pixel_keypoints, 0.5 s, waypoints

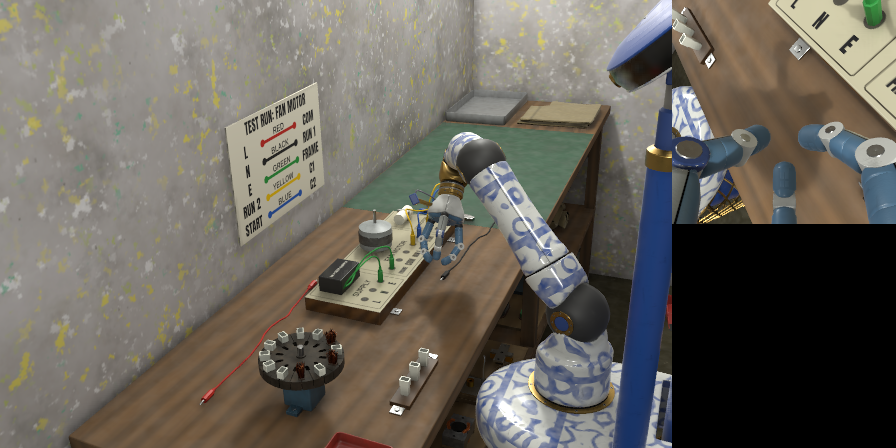R 236 76 1681, -24 93 -27, 16 31 94, 25, tips 0 -20 146, 18 11 146, -18 11 146. Base. Camera 866, -6 -91 -41

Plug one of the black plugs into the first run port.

R637480573620534569625548566t500499500i500500500m500500500 B500500500
